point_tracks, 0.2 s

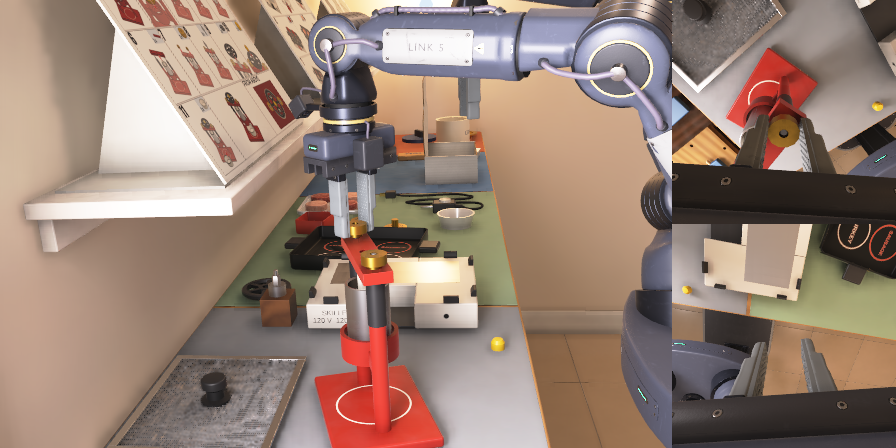R 225 -192 1239, 7 96 28, -11 -27 95, 32. L 23 0 928, 6 96 29, 78 -22 58, 29. Base. Camera 500, -7 -96 -28
0: (467.2, 36.0, 1.205)
1: (472.9, 111.2, 1.214)
2: (464.1, 107.3, 1.264)
10: (348.4, 128.7, 0.893)
11: (367.9, 218.8, 0.942)
12: (338.2, 227.3, 0.914)
base: (0.000, 0.000, 0.000)

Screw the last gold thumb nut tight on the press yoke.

0: (467.5, 35.9, 1.205)
1: (473.2, 111.1, 1.214)
2: (464.3, 107.1, 1.264)
10: (350.9, 128.4, 0.892)
11: (373.7, 221.0, 0.929)
12: (339.2, 225.1, 0.921)
